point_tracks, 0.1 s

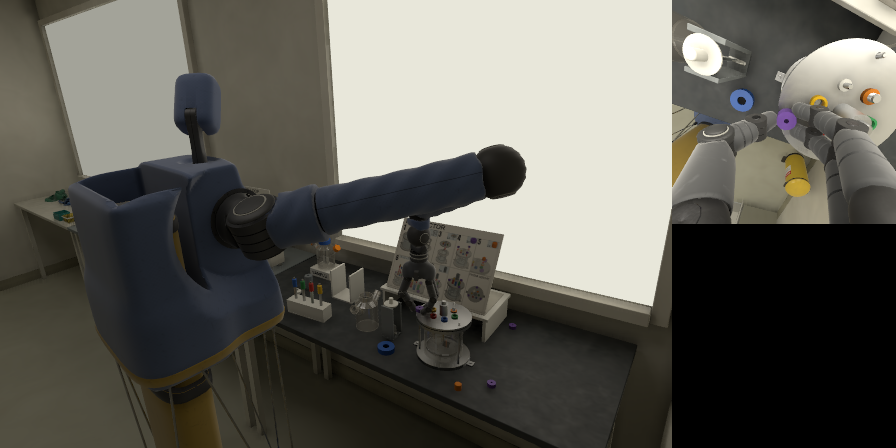R 284 284 1488, 6 94 32, 93 6 -36, 16, tips 0 -20 176, 15 20 178, -15 18 178. Base. Camera 954, -6 -94 -33
0: (417.8, 274.0, 1.449)
1: (412.6, 304.9, 1.494)
2: (423.0, 306.3, 1.481)
3: (0.000, -0.020, 0.176)
4: (0.015, 0.020, 0.178)
5: (-0.015, 0.018, 0.178)
base: (0.000, 0.000, 0.000)

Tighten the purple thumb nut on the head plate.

0: (417.7, 273.8, 1.449)
1: (415.4, 304.4, 1.496)
2: (420.4, 306.4, 1.481)
3: (0.000, -0.012, 0.174)
4: (0.015, 0.010, 0.176)
5: (-0.015, 0.010, 0.175)
